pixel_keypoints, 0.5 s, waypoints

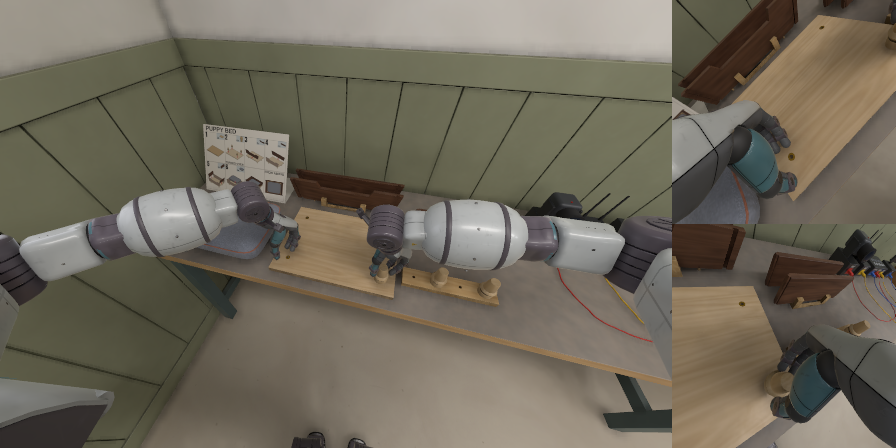R 151 148 722, -26 73 63, 88 -9 47, 45, tips 21 25 153, 34 91 154, 9 91 154. L -183 91 784, -15 84 52, -49 39 -78, 44, tips 21 -26 153, 34 -90 155, 9 -91 154. Base. Head 5 47. Camera 1529, 0 -68 -74

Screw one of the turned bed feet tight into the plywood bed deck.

R551520522545576488545558511t500501500i500499500m500500500 L437494501449543506445531497t500498500i500501500m500501500 B500500500
